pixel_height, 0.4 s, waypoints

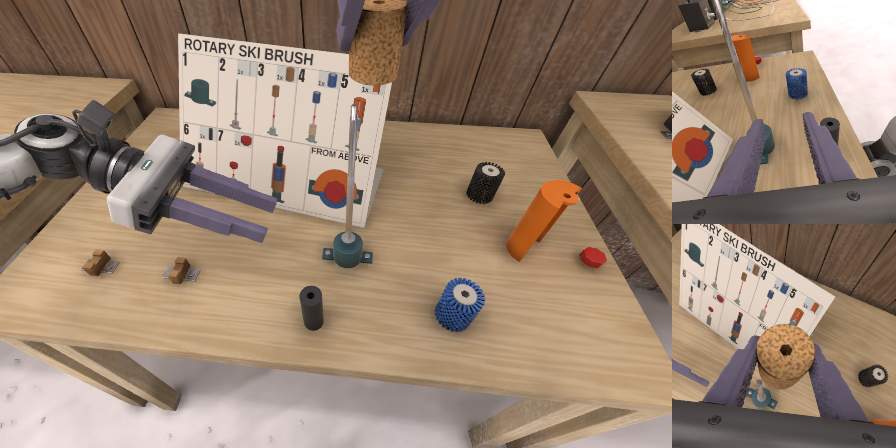R 41 120 375, -13 75 64, 98 0 21, 54. L -102 328 301, 92 37 -11, -11 0 -99, 45. Camera 486, 0 75 66, 100 0 0

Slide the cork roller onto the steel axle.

R355045360500500500490 L261216158500500500500
